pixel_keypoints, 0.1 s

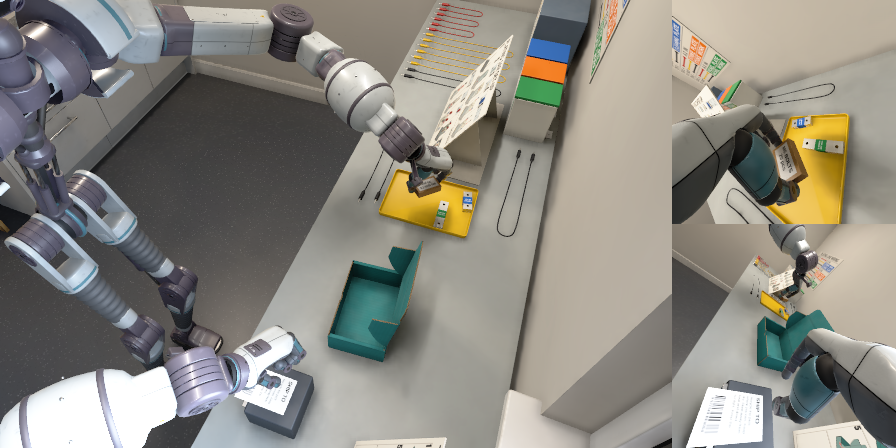R -103 291 957, 23 61 76, 66 -67 34, 19, tips 21 30 153, 23 86 155, 8 54 93. L 250 -114 1333, -8 45 89, -92 31 -24, 41, tips 22 -17 153, 21 -101 155, 9 -56 79. Base. Camera 1878, -1 -61 -79

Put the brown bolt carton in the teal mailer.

R427677500440728499456702501t500500500i500500500m500501500 L596404495578442499593437494t501476497i503525497m500500500 B500500500
